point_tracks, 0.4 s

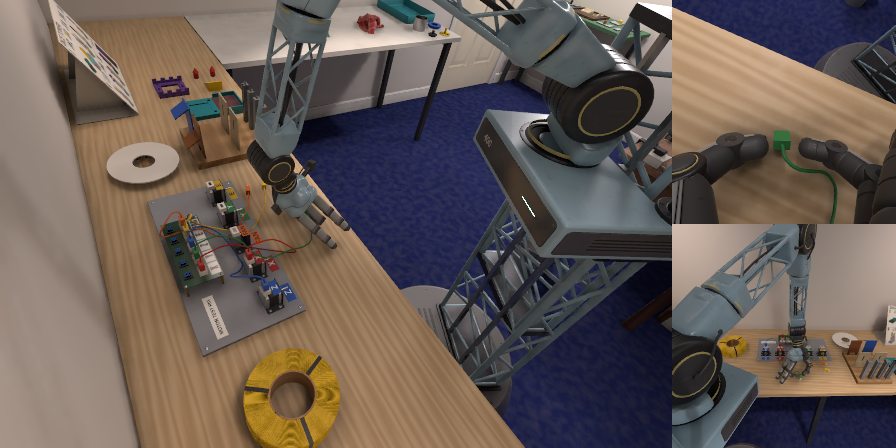R -86 -24 1045, 21 41 89, 78 48 -41, 31, tips 0 -28 158, 30 123 158, 0 26 160, -30 125 157. Base. Camera 762, 12 -68 -72
0: (291.9, 194.4, 0.938)
1: (298.4, 210.5, 1.055)
2: (311.6, 219.0, 1.035)
3: (0.000, -0.028, 0.158)
4: (0.030, 0.123, 0.158)
5: (0.000, 0.026, 0.160)
6: (-0.030, 0.125, 0.157)
base: (0.000, 0.000, 0.000)

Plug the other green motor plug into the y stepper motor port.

0: (292.2, 194.8, 0.940)
1: (298.6, 210.9, 1.057)
2: (311.8, 219.4, 1.036)
4: (0.030, 0.125, 0.157)
